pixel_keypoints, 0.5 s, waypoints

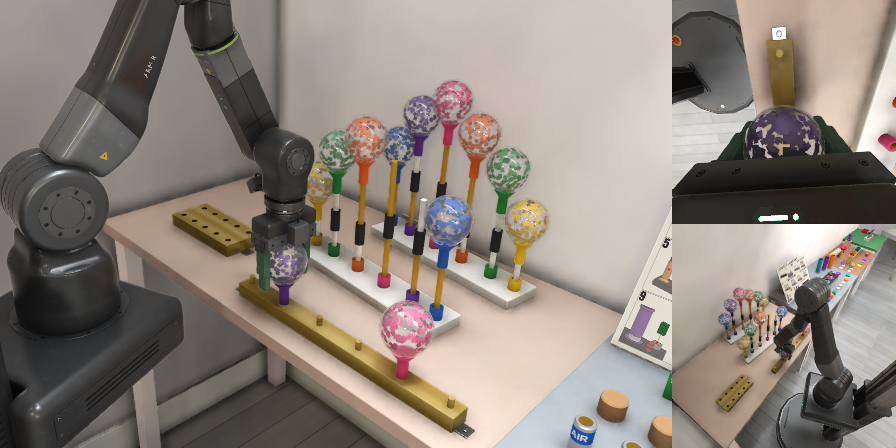R -93 89 1125, -5 90 43, 69 -28 66, 78. Base. Camera 661, 4 -90 -43

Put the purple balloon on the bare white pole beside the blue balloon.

R449475496428579498467554495 B500500500
